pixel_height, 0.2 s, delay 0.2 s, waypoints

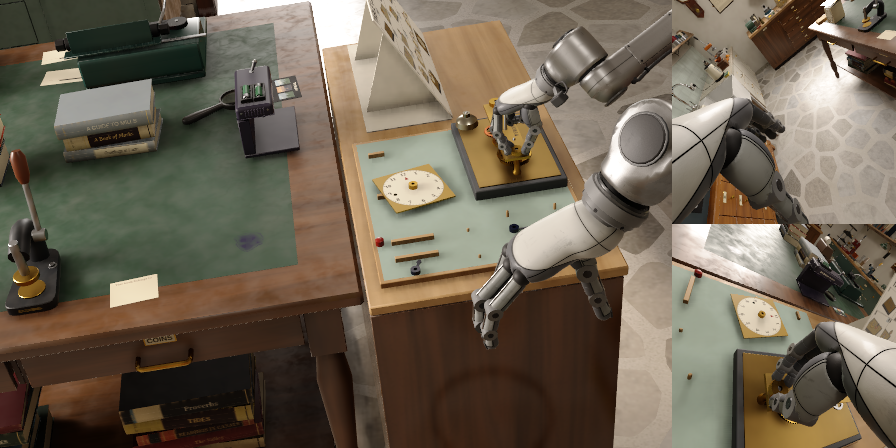R 210 1075 1605, 0 100 0, -89 0 45, 15, tips 16 33 134, 26 64 135, 8 65 135, -11 45 62. L 128 738 782, 0 100 0, 100 0 9, 104, tips 9 10 133, 25 -112 135, 6 -113 135, -11 -113 131. Base. Camera 1172, -8 60 79, 99 13 0

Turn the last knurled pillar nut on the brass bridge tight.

R515146098500543500486t505538482i496481492m497480489r500500499 L543312435500500500500 B500500500
